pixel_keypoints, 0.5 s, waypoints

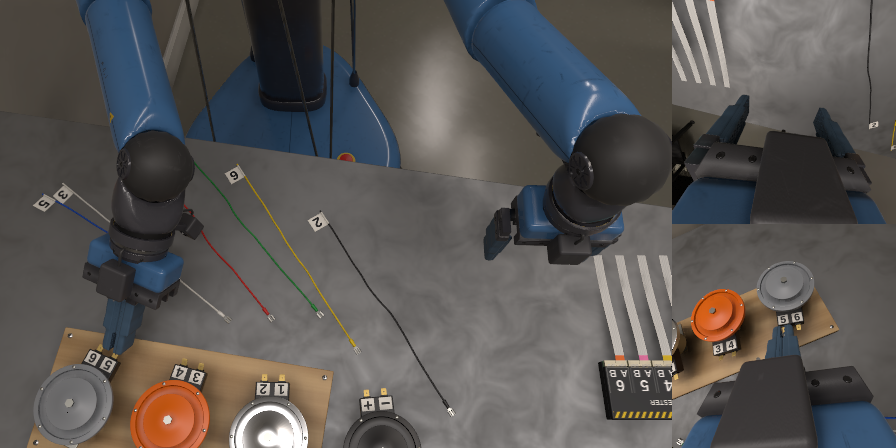R -259 137 712, -30 89 35, -92 -37 14, 4. L 234 27 698, 0 36 93, -100 -3 1, 94. Camera 775, 0 -36 -93

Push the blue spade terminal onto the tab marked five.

R300546497291684497271669498 L735475500
